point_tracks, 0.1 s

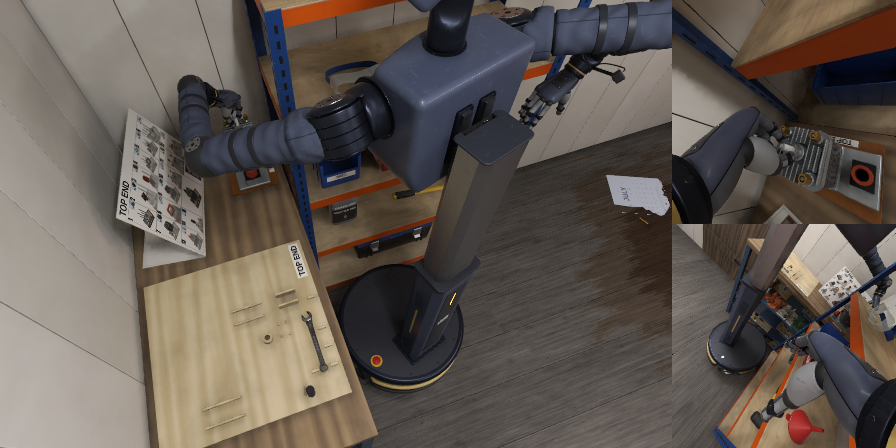R 612 -310 1250, 4 55 83, -88 41 -23, 96, tips 15 -12 123, 21 106 124, 4 106 125, -13 107 122, -28 104 102. L -319 -327 1350, 4 55 83, -47 75 -48, 2, tips 16 -35 124, 16 -58 126, 7 -45 65, -10 -42 58, -21 -41 53. Base. Camera 1135, -4 -55 -83
0: (559.8, 83.8, 1.151)
1: (558.2, 110.7, 1.264)
2: (528.0, 124.5, 1.237)
3: (0.015, -0.012, 0.123)
4: (0.021, 0.106, 0.124)
5: (0.004, 0.106, 0.125)
6: (-0.013, 0.107, 0.122)
7: (-0.028, 0.104, 0.102)
10: (225.0, 89.1, 1.251)
11: (232.5, 122.1, 1.345)
12: (236.5, 117.8, 1.356)
13: (0.016, -0.035, 0.124)
14: (0.016, -0.058, 0.126)
15: (0.007, -0.045, 0.065)
16: (-0.010, -0.042, 0.058)
17: (-0.021, -0.041, 0.053)
base: (0.000, 0.000, 0.000)

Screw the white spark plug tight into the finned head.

0: (560.0, 83.9, 1.151)
1: (558.4, 110.8, 1.264)
2: (528.1, 124.6, 1.237)
10: (225.6, 89.1, 1.250)
11: (232.8, 121.8, 1.346)
12: (237.1, 118.1, 1.355)
13: (0.015, -0.039, 0.123)
14: (0.017, -0.051, 0.124)
15: (0.007, -0.045, 0.066)
17: (-0.021, -0.041, 0.054)
